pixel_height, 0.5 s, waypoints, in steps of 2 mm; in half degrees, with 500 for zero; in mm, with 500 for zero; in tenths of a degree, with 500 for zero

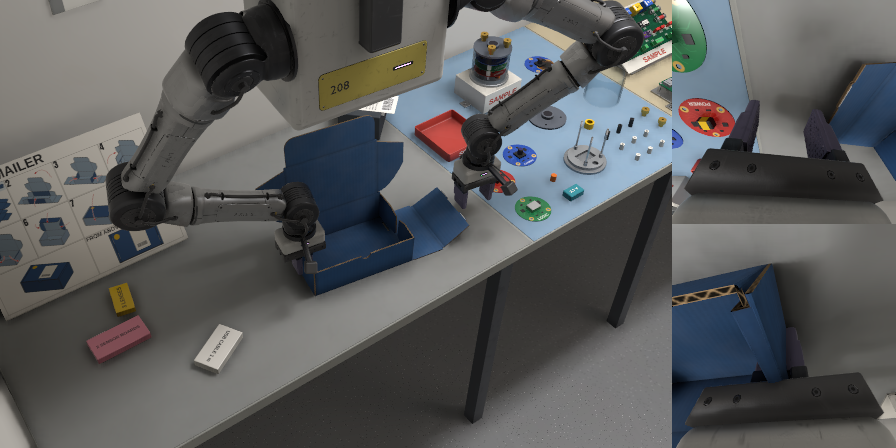R -94 1305 1196, 0 100 0, -90 0 -43, 9. L 295 1282 1382, 0 100 0, -90 0 -43, 56. Base. Camera 2151, -1 70 71, 100 2 0

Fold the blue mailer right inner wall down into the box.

R301264422500500500497 L471199427501500500500 B500500500
